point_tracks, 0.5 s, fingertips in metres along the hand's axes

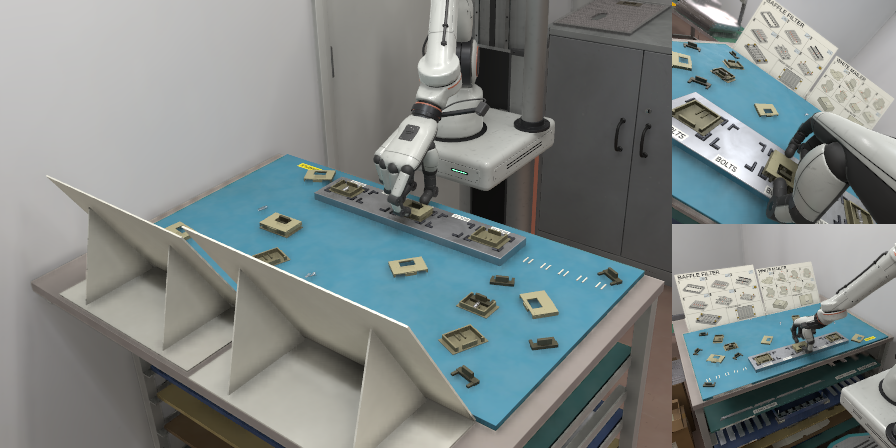R 165 -27 1774, 7 91 41, -65 35 -67, 25, tips 24 35 155, 23 99 157, 9 64 89, -14 61 80, -31 59 73. Base. Camera 904, -7 -87 -50
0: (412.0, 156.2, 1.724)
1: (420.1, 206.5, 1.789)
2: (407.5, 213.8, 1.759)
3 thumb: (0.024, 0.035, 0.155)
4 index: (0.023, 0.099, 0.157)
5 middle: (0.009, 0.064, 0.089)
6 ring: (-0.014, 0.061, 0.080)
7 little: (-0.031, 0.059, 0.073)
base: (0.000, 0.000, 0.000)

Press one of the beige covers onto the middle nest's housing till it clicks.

0: (412.8, 159.8, 1.730)
1: (418.8, 211.0, 1.789)
2: (410.4, 215.9, 1.769)
3 thumb: (0.026, 0.052, 0.149)
4 index: (0.026, 0.081, 0.150)
6 ring: (-0.015, 0.062, 0.079)
7 little: (-0.030, 0.059, 0.073)
